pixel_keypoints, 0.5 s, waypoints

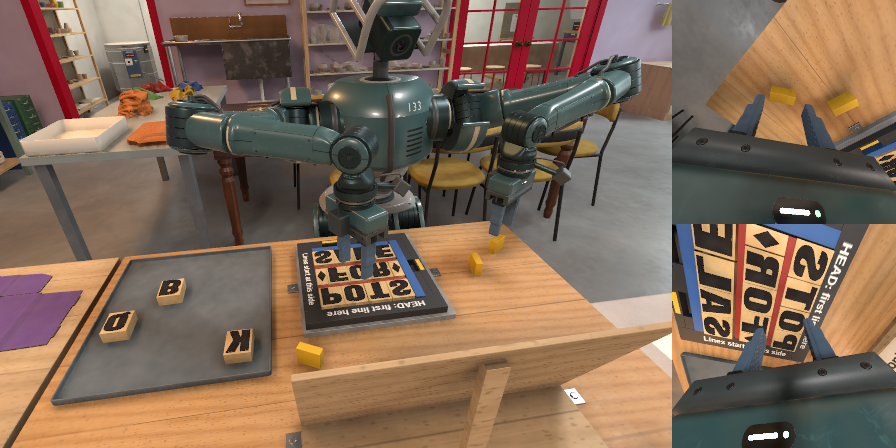R 35 69 664, 3 86 50, 59 39 -71, 52. L 360 1 809, 2 87 50, -74 35 -57, 52. Base. Camera 482, -2 -87 -50

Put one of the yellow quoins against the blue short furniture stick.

R467552301450642303494660337 L675423500 B500500500
